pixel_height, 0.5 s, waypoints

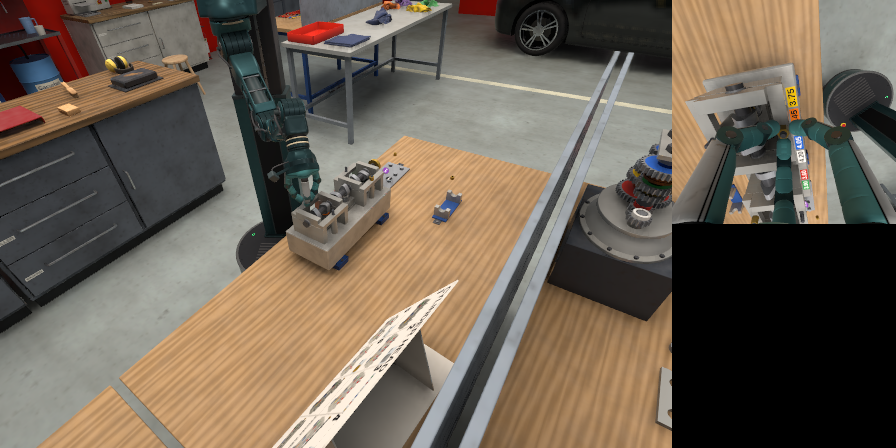R -123 617 844, 0 100 0, -23 0 97, 14, tips 0 -15 152, 14 8 152, -13 8 152. Base. Camera 799, -4 65 76, 100 6 0

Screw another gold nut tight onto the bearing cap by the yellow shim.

R305198181500507500486t500516493i482490490m518489489 B500500500
